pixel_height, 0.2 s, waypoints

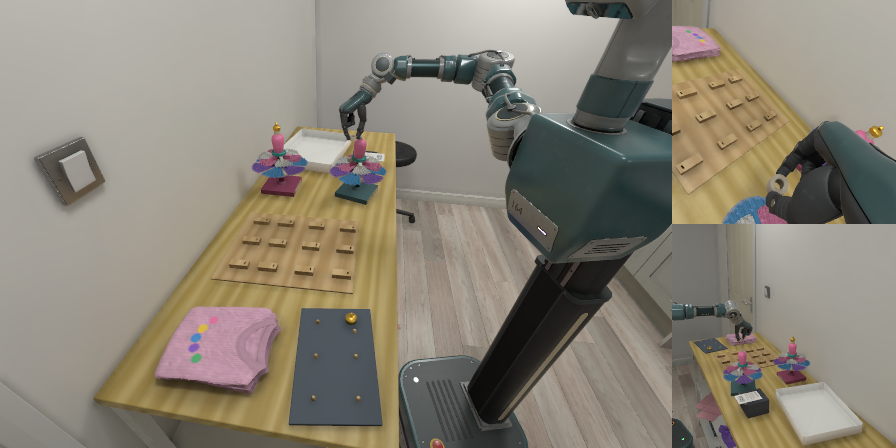R 62 365 976, 5 98 -18, -96 -1 -28, 8, tips 16 30 124, 15 61 126, 7 45 63, -10 43 56, -22 42 51. Base. Camera 634, 1 60 80, 100 -2 0

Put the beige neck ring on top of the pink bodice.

R355126276500501499492t501516495i503483494m500500500r500499501l500500500 B500500500
